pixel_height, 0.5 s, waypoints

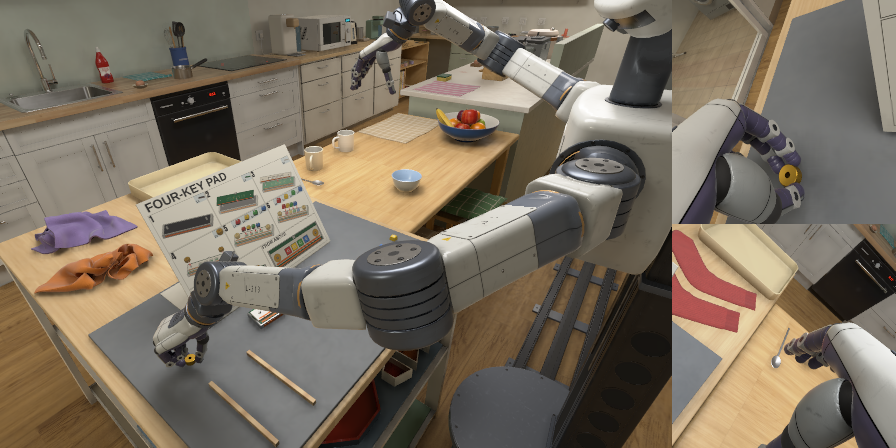R 93 232 1065, 0 100 0, -83 0 56, 96, tips 15 -12 123, 21 106 124, 4 106 125, -13 107 122, -28 104 102. L -297 593 482, 0 100 0, 100 0 1, 14, tips 15 -31 124, 24 -59 125, 6 -61 125, -10 -40 59, -21 -40 53. Base. Camera 633, -1 53 85, 100 3 0

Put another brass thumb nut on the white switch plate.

R372087402 L228316073500500500486t500496500i500501500m500501500r500499501l501500500 B500500500
